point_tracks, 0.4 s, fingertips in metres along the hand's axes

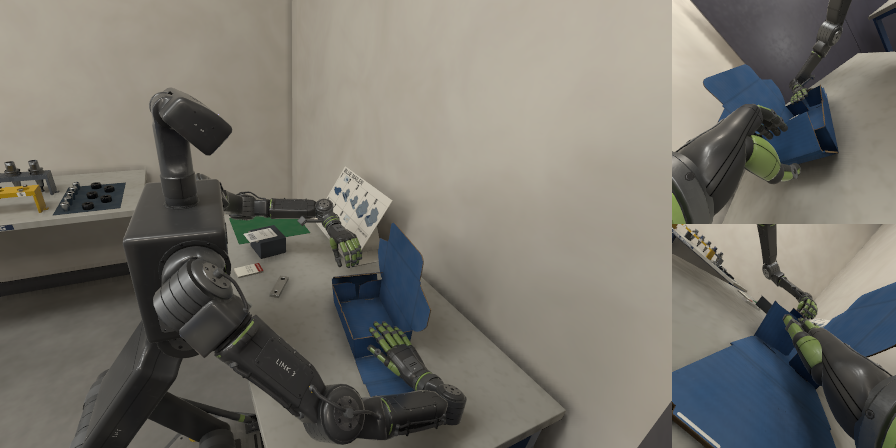R 135 383 962, -30 40 86, -36 -89 29, 29, tips 56 104 74, 26 143 97, 4 153 101, -18 145 97, -39 122 86. L 28 133 1187, 19 98 0, -44 9 89, 57, tips 15 -11 124, 21 -82 125, 4 -83 125, -12 -83 121, -28 -85 109. Base. Camera 1569, 5 -89 -45
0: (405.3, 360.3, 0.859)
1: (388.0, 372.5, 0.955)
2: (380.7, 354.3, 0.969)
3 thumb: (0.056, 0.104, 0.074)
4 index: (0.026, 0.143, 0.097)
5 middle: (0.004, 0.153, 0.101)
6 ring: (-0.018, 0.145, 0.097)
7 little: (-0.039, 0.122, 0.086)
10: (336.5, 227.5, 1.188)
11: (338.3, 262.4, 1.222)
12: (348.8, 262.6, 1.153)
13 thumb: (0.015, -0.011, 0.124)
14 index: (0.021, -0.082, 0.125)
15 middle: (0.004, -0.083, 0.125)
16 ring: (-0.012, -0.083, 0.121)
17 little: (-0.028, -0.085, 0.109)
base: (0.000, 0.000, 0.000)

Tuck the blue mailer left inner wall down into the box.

0: (405.9, 361.9, 0.866)
1: (388.8, 374.3, 0.961)
2: (382.0, 358.2, 0.975)
3 thumb: (0.056, 0.104, 0.075)
4 index: (0.032, 0.133, 0.107)
6 ring: (-0.018, 0.145, 0.098)
7 little: (-0.040, 0.119, 0.089)
10: (344.5, 233.8, 1.199)
11: (345.6, 268.3, 1.232)
12: (355.4, 269.2, 1.162)
